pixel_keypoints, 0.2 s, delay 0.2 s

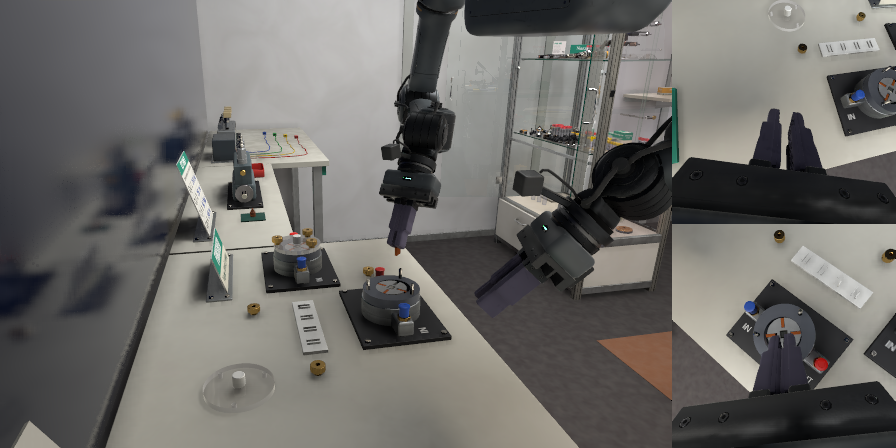R 108 29 879, -27 95 -17, -86 -16 49, 4. L 192 94 620, -66 67 34, 16 -32 93, 13. Base. Camera 1299, -1 -95 -33

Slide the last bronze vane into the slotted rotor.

R577462499564558502555554500 L730516500 B500500500
